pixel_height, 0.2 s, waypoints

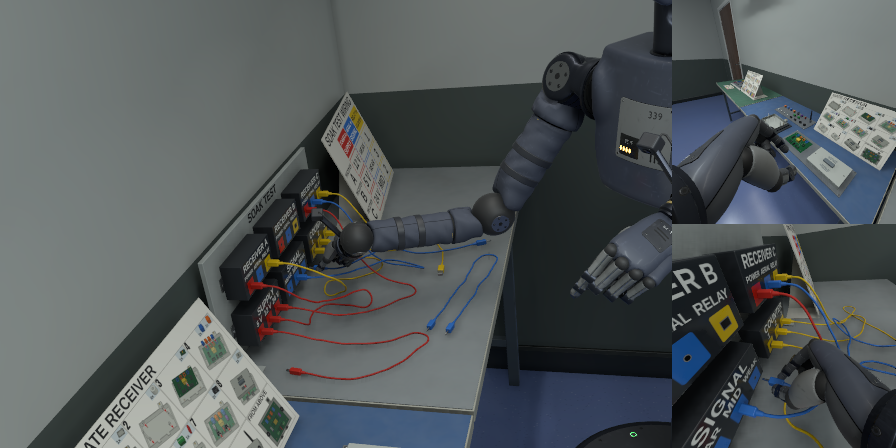R -168 891 1655, -63 74 23, 34 0 94, 1, tips 17 35 125, 16 57 126, 6 45 63, -10 43 56, -22 42 51. L 251 569 902, -61 75 27, 59 21 78, 11, tips 15 -28 124, 15 -65 126, 6 -43 74, -10 -40 66, -22 -39 59. Base. Camera 953, -6 43 90, 99 15 0

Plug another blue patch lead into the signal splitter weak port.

R322265062500500500499t501512496i502487495m500500500r500500500l500500500 L584285384500500500501t500500500i500500500m500500500r500500500l500500500 B500500500
